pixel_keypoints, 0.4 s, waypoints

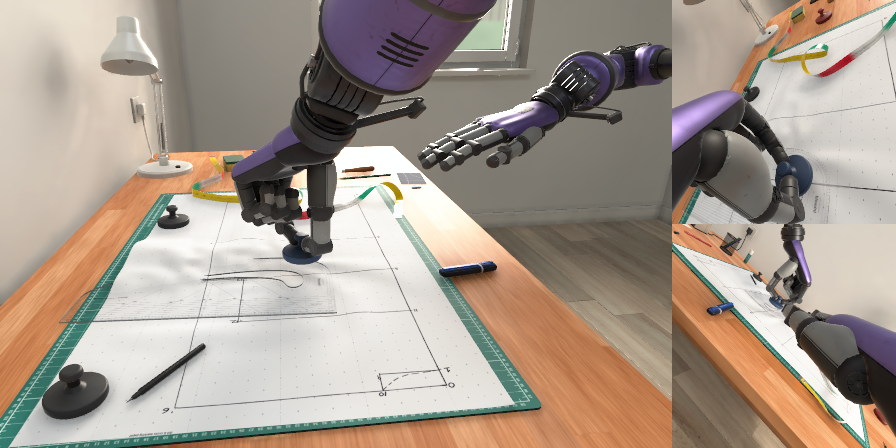R 351 -66 1115, -31 92 24, -86 -15 -49, 52, tips 97 182 130, 47 251 169, 8 268 179, -31 254 170, -69 211 154. L -65 38 840, 0 92 39, 66 30 -69, 8, tips 30 -55 196, 31 -100 198, 12 -79 110, -18 -75 98, -38 -74 89. Camera 1160, -1 -93 -36

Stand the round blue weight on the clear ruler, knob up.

R671381500t500500500i500501500m500500500r501500500l499504494 L404450427412558433405551427t502483494i503516492m500500500r500499500l501501500
